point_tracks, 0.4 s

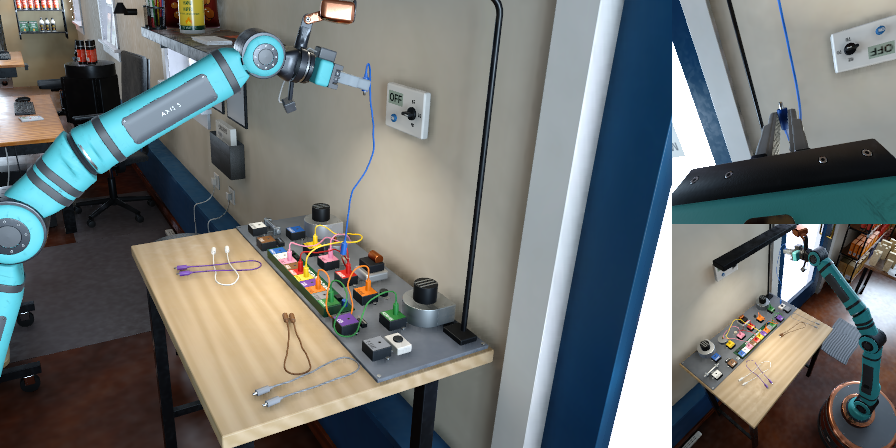R 52 -288 1235, 88 15 45, -38 -36 85, 12. Camera 802, 2 -93 -38
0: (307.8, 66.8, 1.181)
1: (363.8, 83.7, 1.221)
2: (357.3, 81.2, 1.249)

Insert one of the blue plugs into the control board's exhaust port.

0: (251.6, 70.7, 1.181)
1: (308.4, 87.0, 1.227)
2: (305.1, 85.4, 1.244)
